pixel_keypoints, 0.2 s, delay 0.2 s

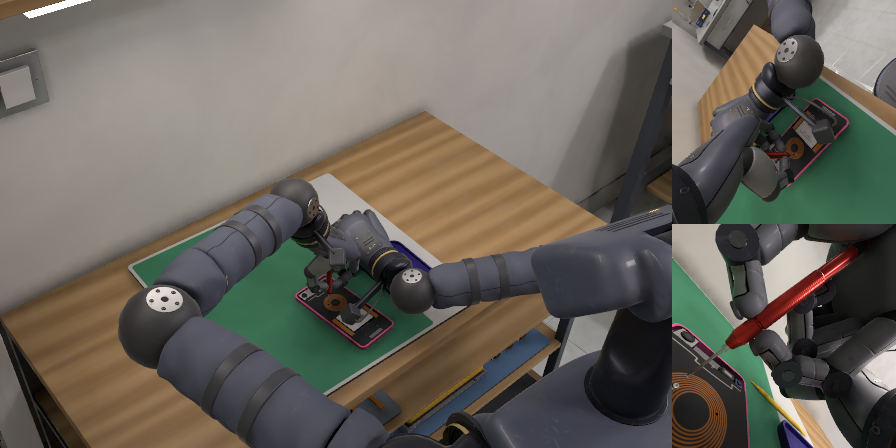R 4 24 1428, -27 -1 96, -50 -85 -15, 0, tips 35 65 102, 21 42 64, 5 40 64, -10 38 59, -22 38 55. L -15 107 1312, -24 76 60, -81 19 -56, 0, tips 18 -36 106, 19 -57 108, 6 -45 63, -10 -43 56, -22 -42 51. Base. Camera 1796, 2 -75 -66

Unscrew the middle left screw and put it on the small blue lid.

R521521500t500500500i500500501m500500500r500500500l500500500 L509524494485595505497598499t500491495i501506497m500500500r500501500l500500500
